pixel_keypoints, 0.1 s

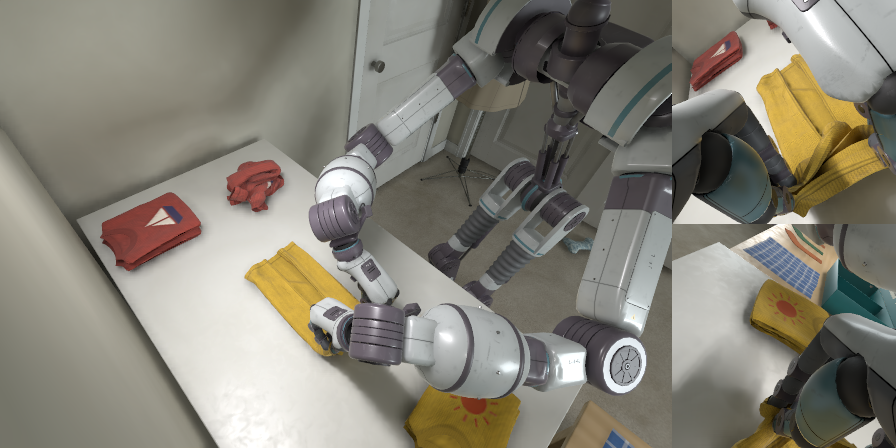R 85 198 841, -3 71 71, 68 53 -51, 0, tips 18 48 153, 30 64 155, 6 64 154. L -6 254 783, -3 71 71, 68 54 -51, 0, tips 16 -47 153, 26 -64 155, 6 -64 154. Base. Camera 841, 5 -68 -73

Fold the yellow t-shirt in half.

R539575500531618500537625500t507525491i499482492m501493496 L496625499498674499492664499t508472489i502519492m501509495 B500500500
